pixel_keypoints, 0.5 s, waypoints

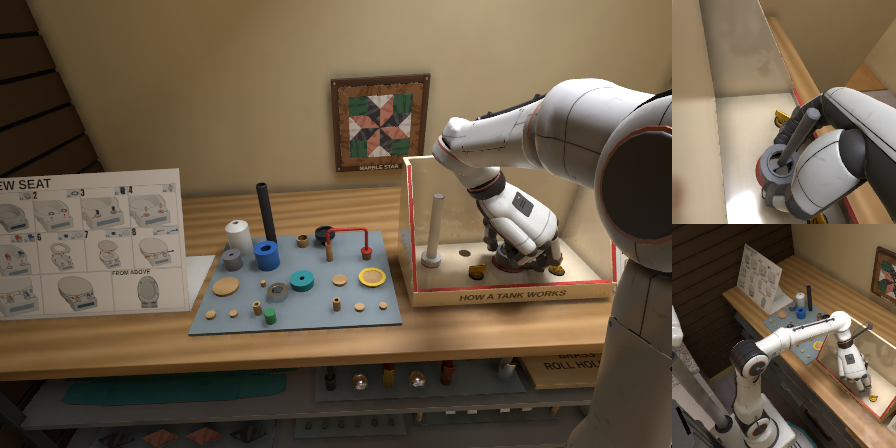R 378 59 726, 15 62 77, 81 36 -45, 53, tips 22 30 176, 34 103 178, 9 105 178, -14 58 83, -30 58 75. Base. Camera 531, -5 -84 -54

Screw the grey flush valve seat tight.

R700487498654536482693544518t500496500i500504500m500504500r500500501l500500501 B500500500
